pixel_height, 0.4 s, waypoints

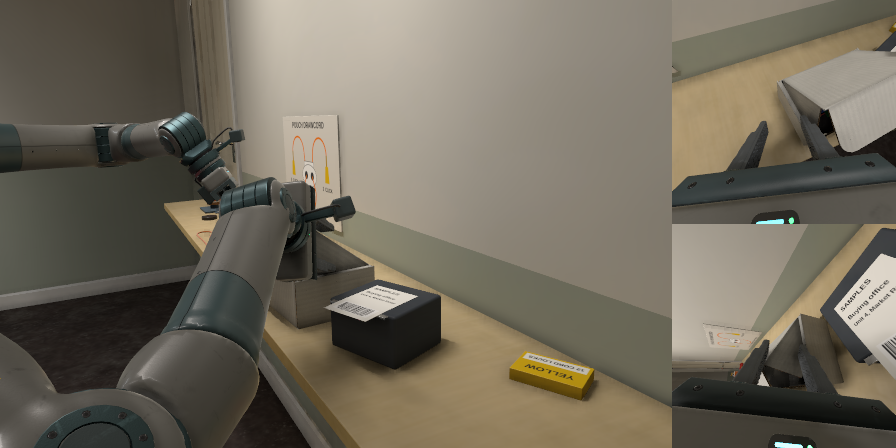R -25 211 790, 26 40 88, 0 91 -41, 54. L -151 243 999, 57 82 1, 15 -10 -98, 61. Base. Camera 336, -1 21 98, 100 4 0

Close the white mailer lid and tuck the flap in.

R323251118501500497499 L239236102502506507455 B500500500
